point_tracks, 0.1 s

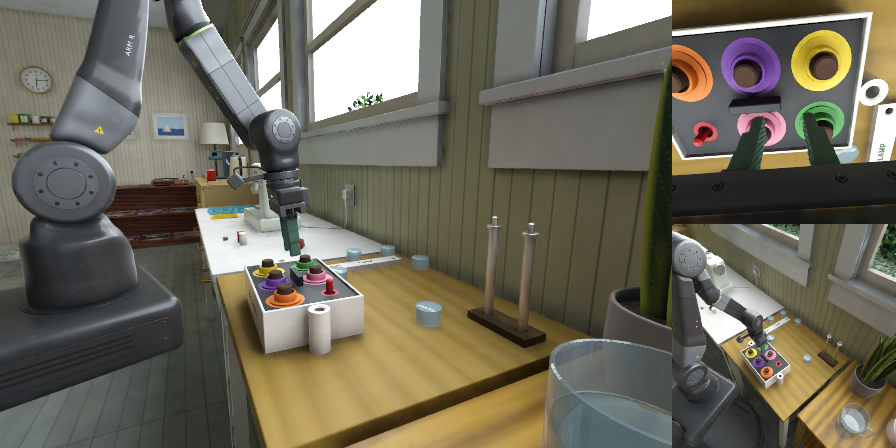R -88 46 682, 11 97 22, -36 -17 92, 36. Base. Camera 298, -1 -98 -19
0: (282.4, 186.3, 0.655)
1: (294.5, 249.3, 0.656)
2: (287.7, 242.9, 0.707)
base: (0.000, 0.000, 0.000)

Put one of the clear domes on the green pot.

0: (302.0, 186.8, 0.702)
1: (313.9, 247.5, 0.688)
2: (302.4, 238.8, 0.766)
